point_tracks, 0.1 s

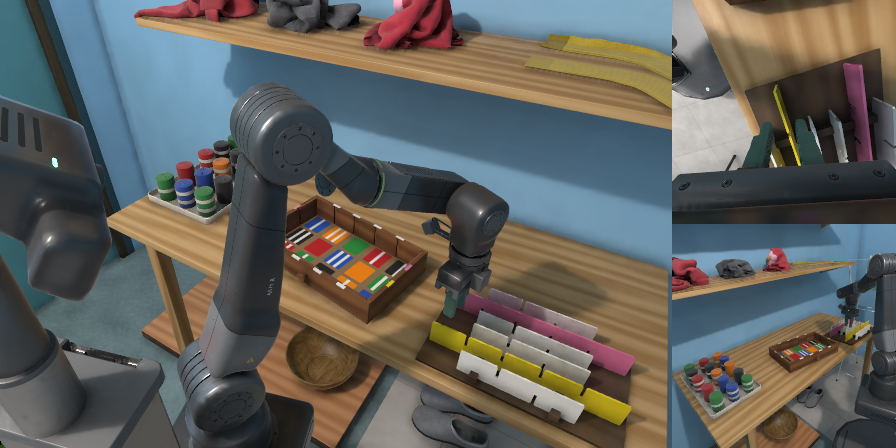R 231 159 865, -2 80 60, 69 -42 58, 26. Base. Camera 768, 1 -80 -60
0: (465.5, 258.4, 0.793)
1: (447.0, 310.9, 0.851)
2: (459.7, 298.4, 0.878)
base: (0.000, 0.000, 0.000)

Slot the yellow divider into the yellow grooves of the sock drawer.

0: (495.3, 270.2, 0.772)
1: (476.4, 324.3, 0.828)
2: (485.9, 309.7, 0.858)
